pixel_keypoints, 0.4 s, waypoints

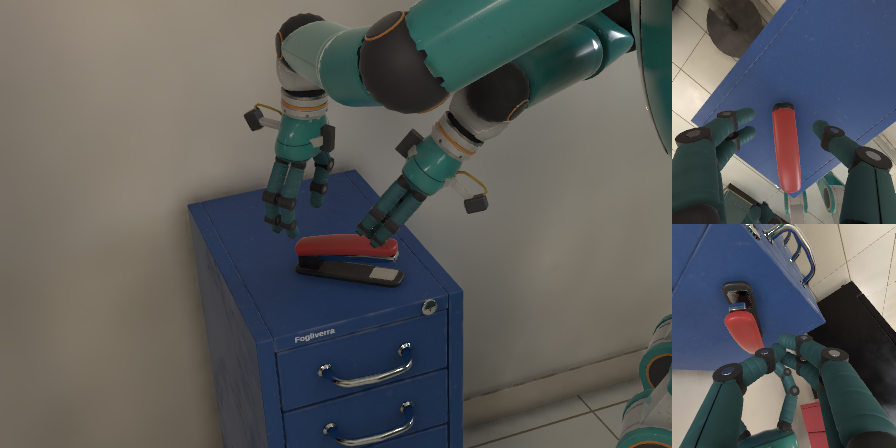R 46 8 1245, -59 69 41, -27 31 -91, 0, tips 0 -6 144, 12 2 146, -12 2 146. L -46 -18 1323, -4 85 53, 49 -44 75, 64, tips 0 41 145, 12 -40 147, -12 -40 147. Camera 712, -6 -87 -48

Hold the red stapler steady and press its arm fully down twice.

R597406500538505500534512500t500500499i500499499m500499499 L477359497485460500461505493t500500500i500500500m500500500
